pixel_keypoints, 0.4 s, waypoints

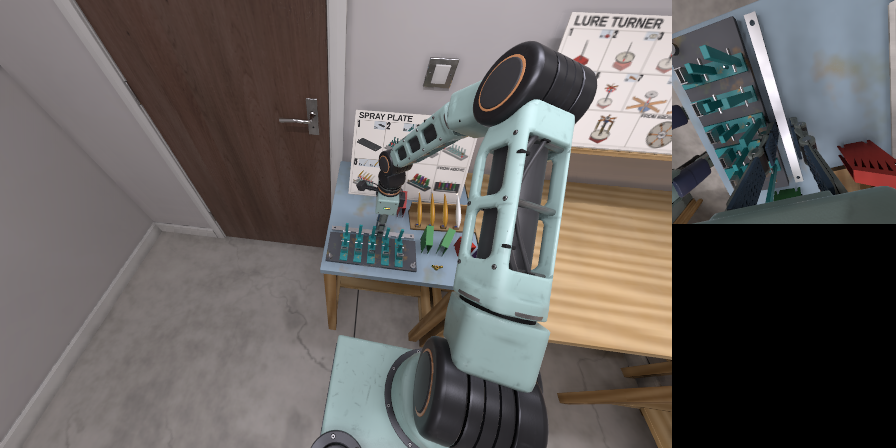R 150 15 867, -1 63 78, 14 -77 62, 23. Base. Camera 741, 0 -59 -81

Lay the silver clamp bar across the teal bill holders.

R548471505542515501543498508 B500500500
